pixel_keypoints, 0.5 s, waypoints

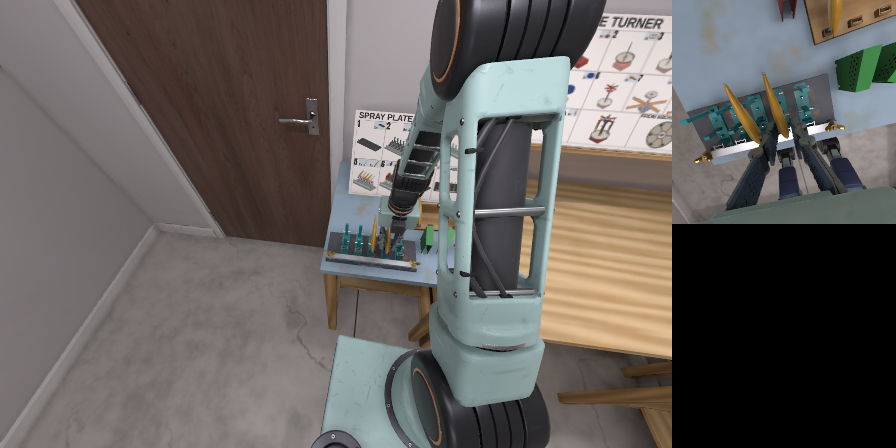R 160 59 776, 0 58 81, 99 11 -8, 23. Base. Camera 741, 0 -59 -81

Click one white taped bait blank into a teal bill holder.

R561478450546515457561518456 B500500500
